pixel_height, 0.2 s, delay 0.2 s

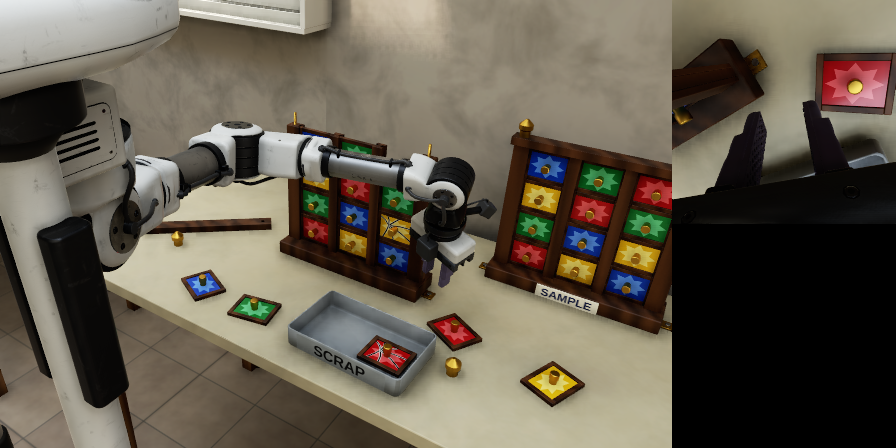R 196 591 882, 5 95 31, 61 22 -76, 31. Base. Camera 697, 1 49 87, 100 -2 0

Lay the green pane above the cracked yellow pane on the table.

R415244148539488459500
